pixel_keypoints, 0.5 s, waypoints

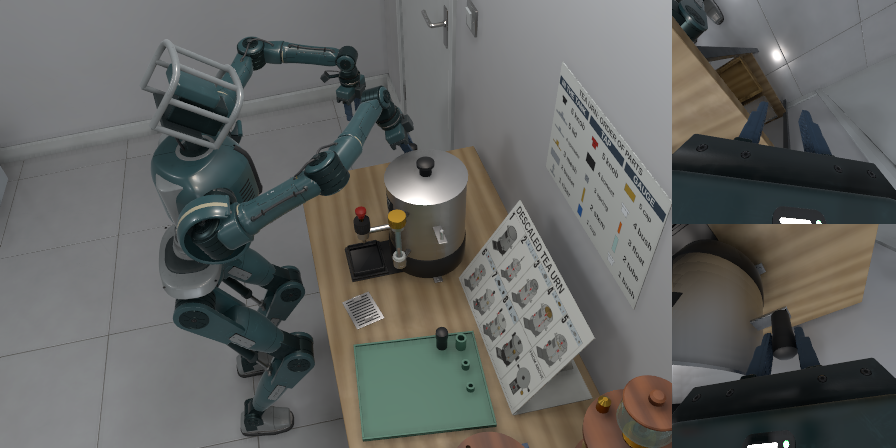R 212 -203 1815, 52 58 63, 0 -74 67, 30. L 60 -370 2167, 12 69 72, 52 -66 54, 44. Base. Camera 1432, -11 -69 -71

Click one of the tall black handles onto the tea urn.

R554345499574395501574382496 L513288500 B500500500
